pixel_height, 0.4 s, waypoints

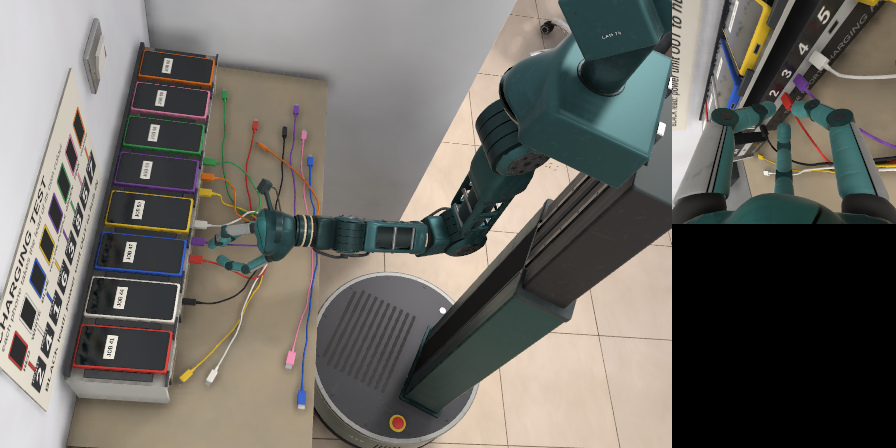R -32 1130 545, -84 54 -6, 54 84 3, 23, tips 0 -20 153, 17 10 153, -18 10 153. Base. Camera 1228, 15 87 47, 99 -17 0

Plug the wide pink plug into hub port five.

R236287095502449521499t500500500i500500500m500500500 B500500500
